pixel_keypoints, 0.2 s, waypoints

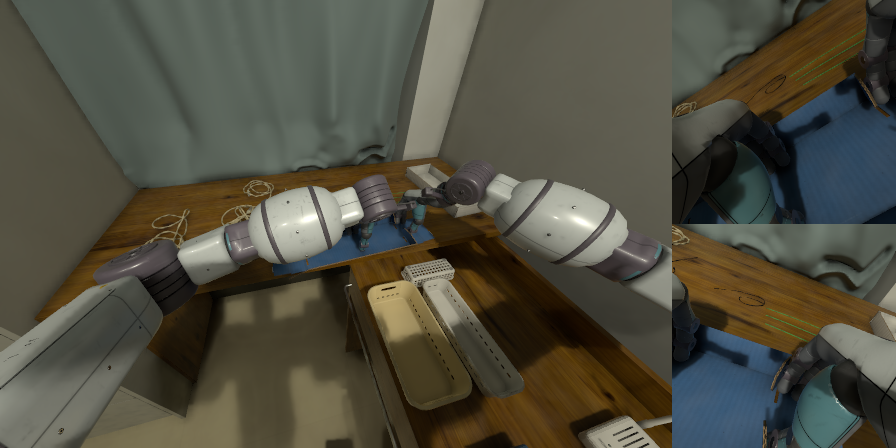R 224 5 735, -21 79 58, -18 -62 77, 47, tips 21 25 153, 30 91 155, 6 93 155. L 69 43 708, 1 76 64, 29 61 -73, 56, tips 21 -20 153, 30 -96 154, 6 -97 154. Base. Head -9 40. Camera 610, 0 -77 -64

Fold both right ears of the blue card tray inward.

R580455504571518475557487521t501476500i500524500m500522500 L523477511525536505516509514t501500500i500499500m500501501 B500500500 E501499
